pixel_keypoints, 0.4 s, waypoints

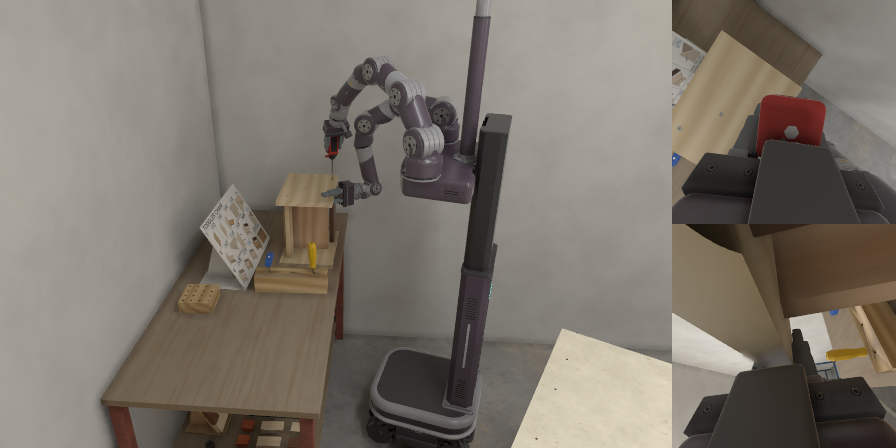R -44 -102 2103, -87 22 -44, 0 89 45, 22. L -13 -321 2172, -14 64 76, 94 -15 30, 46. Base. Camera 1908, 0 -89 -45

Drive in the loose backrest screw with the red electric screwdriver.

R514450499488456502488464497 L500349500502382499490383501 B500500500
